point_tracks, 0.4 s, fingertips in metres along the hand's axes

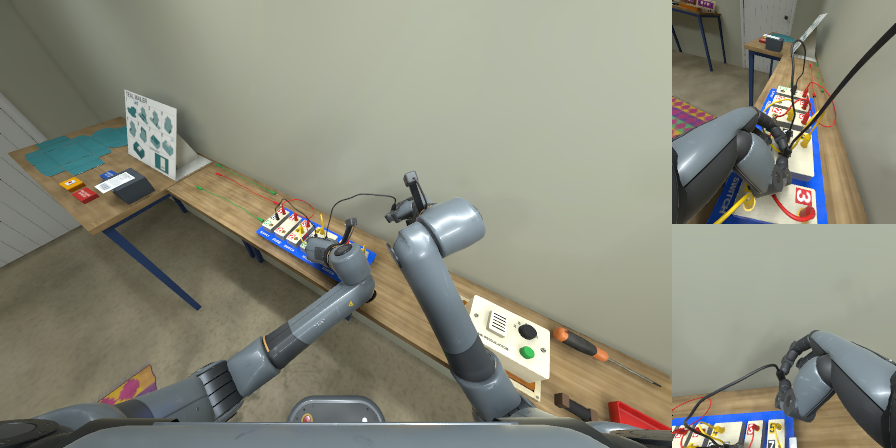R 140 -27 553, -55 12 83, 75 -37 55, 0, tips 17 36 107, 25 57 109, 6 45 64, -14 43 57. L -32 58 704, 21 -4 98, 98 2 -20, 0, tips 15 -36 108, 25 -56 110, 6 -46 63, -14 -43 56. Base. Head 0 48. Camera 622, 0 -67 -74
0: (436.3, 202.6, 0.454)
1: (389.0, 213.5, 0.548)
2: (394.0, 210.7, 0.559)
3 thumb: (0.017, 0.036, 0.107)
4 index: (0.025, 0.057, 0.109)
5 middle: (0.006, 0.045, 0.064)
6 ring: (-0.014, 0.043, 0.057)
10: (313.5, 247.1, 0.586)
11: (328.0, 241.7, 0.702)
12: (321.9, 241.4, 0.706)
13 thumb: (0.015, -0.036, 0.108)
14 index: (0.025, -0.056, 0.110)
15 middle: (0.006, -0.046, 0.063)
16 ring: (-0.014, -0.043, 0.056)
base: (0.000, 0.000, 0.000)
head: (-0.001, 0.836)

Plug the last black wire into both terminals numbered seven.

3 thumb: (0.020, 0.047, 0.102)
4 index: (0.024, 0.044, 0.101)
6 ring: (-0.013, 0.042, 0.056)
10: (313.5, 247.6, 0.588)
11: (328.1, 242.1, 0.703)
12: (321.8, 241.8, 0.707)
13 thumb: (0.019, -0.050, 0.101)
14 index: (0.024, -0.043, 0.102)
15 middle: (0.006, -0.045, 0.064)
16 ring: (-0.013, -0.042, 0.056)
